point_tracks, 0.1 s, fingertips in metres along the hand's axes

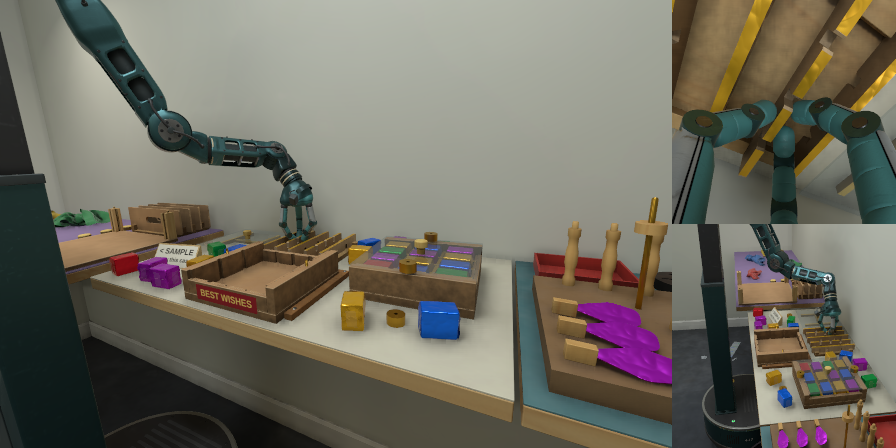R -107 35 907, 4 98 21, -89 -7 46, 14, tips 0 -16 153, 13 8 152, -13 8 152. Base. Camera 261, -4 -98 -21
0: (295.5, 194.0, 0.882)
1: (303.1, 235.5, 0.899)
2: (293.3, 234.5, 0.915)
3 thumb: (0.000, -0.016, 0.153)
4 index: (0.013, 0.008, 0.152)
5 middle: (-0.013, 0.008, 0.152)
base: (0.000, 0.000, 0.000)

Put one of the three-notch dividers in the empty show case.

0: (295.4, 194.0, 0.882)
1: (302.0, 235.4, 0.901)
2: (294.2, 234.6, 0.913)
3 thumb: (0.000, -0.015, 0.153)
4 index: (0.009, 0.006, 0.152)
5 middle: (-0.009, 0.005, 0.152)
